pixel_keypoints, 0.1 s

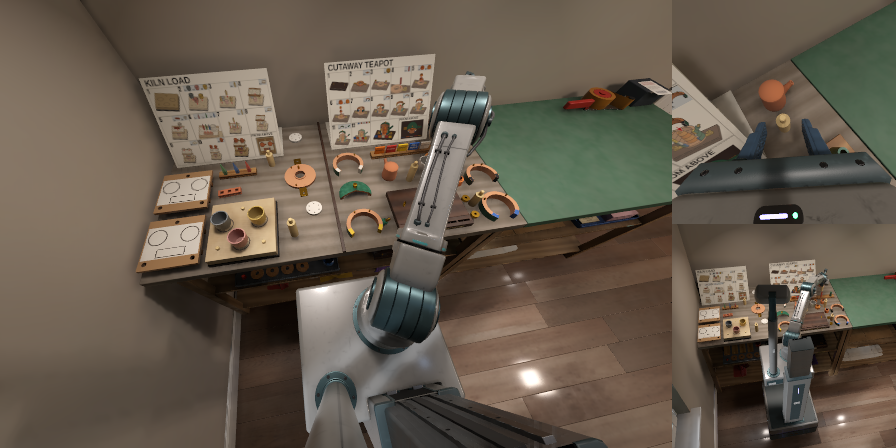R 448 -438 912, 21 -14 97, 94 28 -17, 50. Base. Camera 1493, 0 -52 -86

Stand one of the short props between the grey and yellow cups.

R617323509599337508617342507 B500500500
